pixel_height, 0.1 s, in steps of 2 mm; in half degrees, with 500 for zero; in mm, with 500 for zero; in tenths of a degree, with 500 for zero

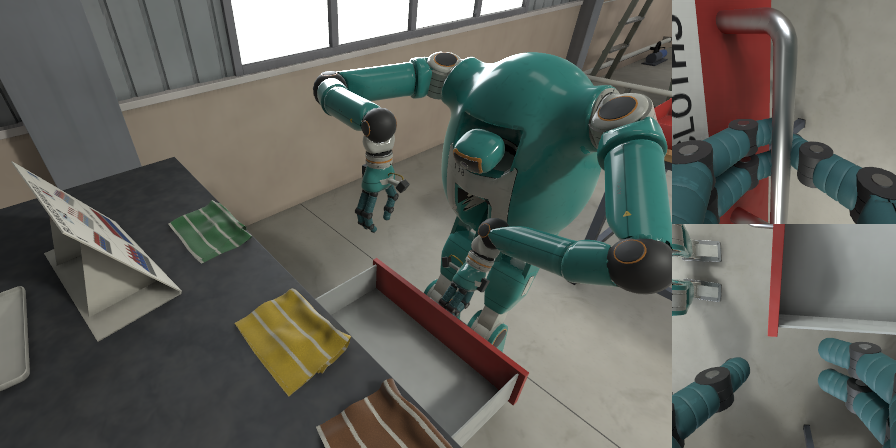R 81 553 777, 1 100 -6, -72 -3 -70, 45, tips 0 -31 146, 12 30 147, -12 30 147. L 247 762 647, -40 87 -29, 70 50 51, 0, tips 0 5 142, 12 -5 144, -12 -5 144. Base. Camera 1513, -2 59 81, 100 4 0

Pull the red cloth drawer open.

R378219480500500500501t500499499i500500500m500500500 L450313378500500501500t500479487i500517491m500516492 B500500500
